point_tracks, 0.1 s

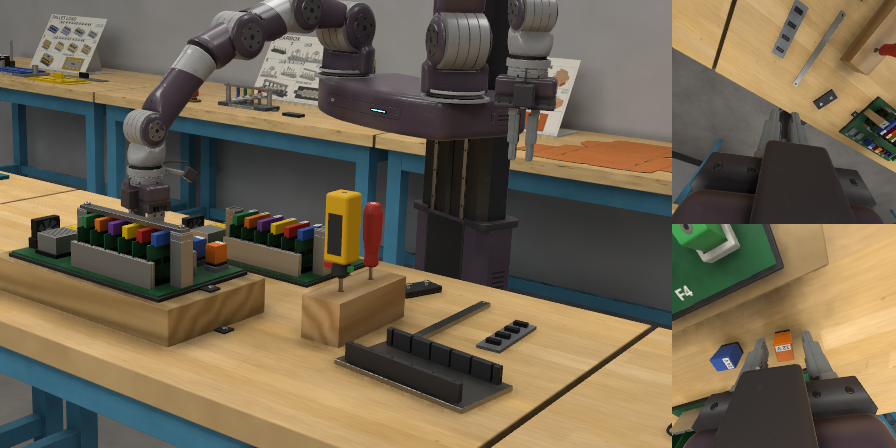R -358 40 1940, -4 97 24, -67 -21 72, 50. L 301 -116 1669, -4 97 24, -97 -10 24, 16. Base. Camera 1415, 4 -97 -24
0: (145.1, 182.3, 1.911)
1: (155.4, 248.5, 1.915)
2: (135.8, 240.4, 1.965)
10: (526.3, 77.3, 1.641)
11: (508.9, 150.5, 1.674)
12: (531.1, 152.3, 1.665)
base: (0.000, 0.000, 0.000)

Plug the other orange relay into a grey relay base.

0: (145.0, 182.2, 1.911)
1: (155.4, 248.5, 1.915)
2: (135.6, 240.4, 1.965)
10: (526.2, 77.3, 1.641)
11: (508.8, 150.5, 1.674)
12: (531.0, 152.3, 1.665)
